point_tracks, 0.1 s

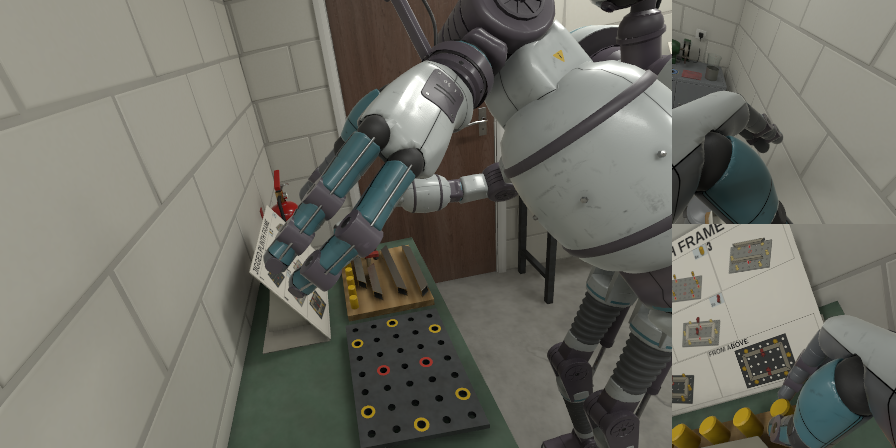R 38 99 1359, -3 89 -46, -96 10 25, 7, tips 21 40 153, 23 79 155, 8 54 92. L -25 -5 328, -68 66 32, 4 -40 91, 119, tips 21 14 152, 30 -130 154, 6 -130 154. Base. Camera 1596, -19 -88 -44
0: (346.4, 220.9, 1.414)
1: (349.5, 251.0, 1.355)
2: (342.0, 251.6, 1.362)
3: (0.021, 0.040, 0.153)
4: (0.023, 0.079, 0.155)
5: (0.008, 0.054, 0.092)
10: (411.3, 110.1, 0.289)
11: (312.5, 190.2, 0.391)
12: (294.1, 257.1, 0.264)
13: (0.021, 0.014, 0.152)
14: (0.030, -0.130, 0.154)
15: (0.006, -0.130, 0.154)
base: (0.000, 0.000, 0.000)

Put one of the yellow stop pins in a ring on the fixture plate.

0: (346.3, 220.7, 1.413)
1: (348.5, 250.9, 1.356)
2: (342.9, 251.3, 1.361)
3: (0.024, 0.061, 0.145)
4: (0.027, 0.055, 0.146)
5: (0.008, 0.054, 0.088)
10: (411.1, 110.2, 0.289)
11: (312.4, 190.2, 0.391)
12: (294.0, 257.1, 0.264)
13: (0.021, 0.013, 0.152)
